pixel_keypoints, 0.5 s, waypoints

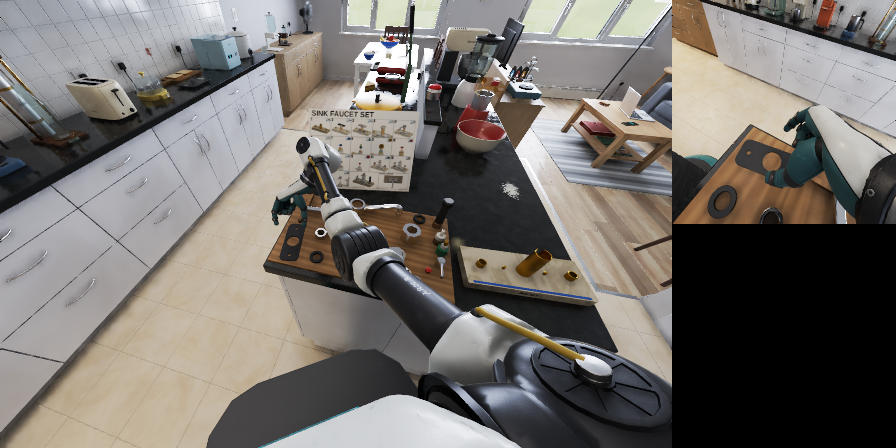R -144 -5 698, -5 93 36, -100 -8 6, 49, tips 15 2 124, 16 89 125, 6 44 74, -10 40 66, -21 39 60. Base. Head -17 48. Camera 610, 0 -67 -75

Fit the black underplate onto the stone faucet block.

R453451529463506529444504528t500508500i500494500m500500501r500501500l500501500 B500500500
